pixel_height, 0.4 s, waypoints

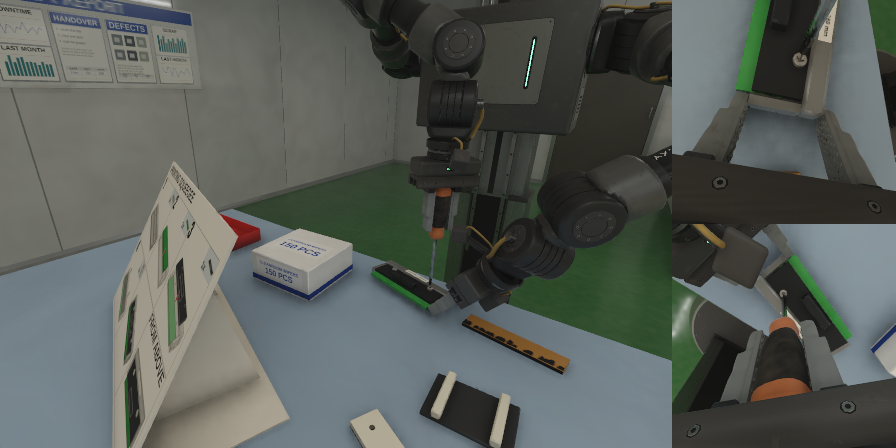R 189 227 588, 0 100 0, -99 0 -17, 29. L 214 374 550, -35 79 50, 82 1 57, 58. Base. Camera 392, 0 36 93, 100 0 0

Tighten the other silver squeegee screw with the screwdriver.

R438222165500387500471 L447302017500500500490 B500500500
